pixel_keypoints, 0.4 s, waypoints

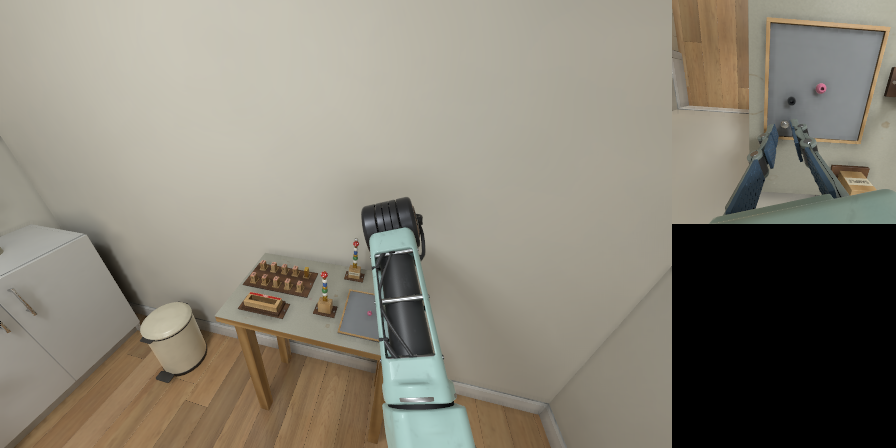R 193 258 929, 0 86 51, -100 4 -7, 24. Base. Camera 754, 0 -85 -52

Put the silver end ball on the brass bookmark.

R554574515 B500500500
